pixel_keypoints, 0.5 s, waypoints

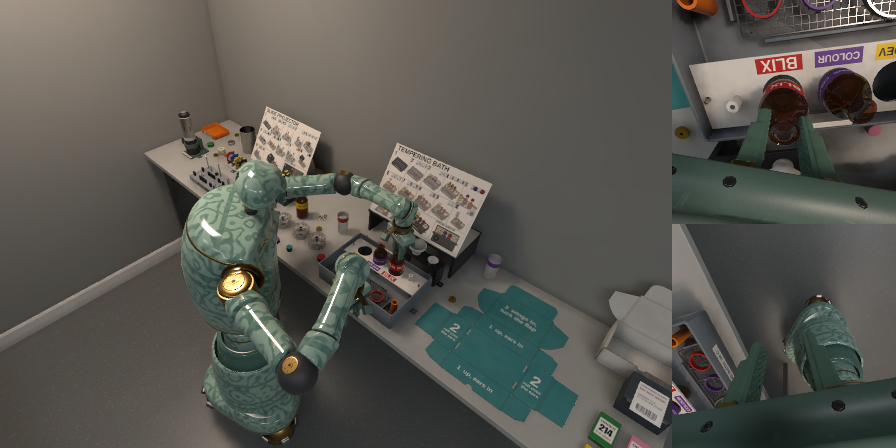R 42 272 1178, 0 75 66, -74 44 -51, 38. L 229 109 1486, 0 75 66, -44 -59 68, 27. Base. Camera 2008, 0 -76 -65

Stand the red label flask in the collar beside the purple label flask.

R514597500520629500506645500 L563512510557543506562553512
